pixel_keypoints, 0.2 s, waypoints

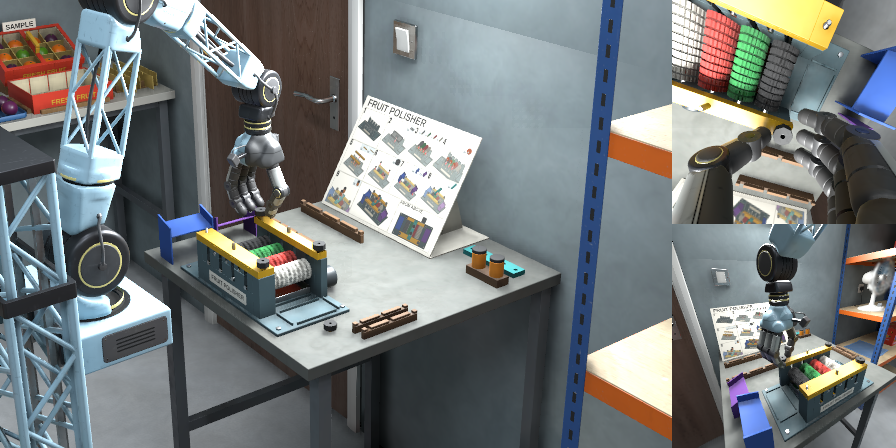R -170 -42 2501, 0 92 40, -81 -23 54, 33, tips 0 -29 176, 30 26 178, 0 27 178, -30 26 178. Base. Camera 1104, 0 -92 -40

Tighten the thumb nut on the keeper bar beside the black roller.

R422396500437473503412469497t500500500i500500500m500501500r500500500 B500500500
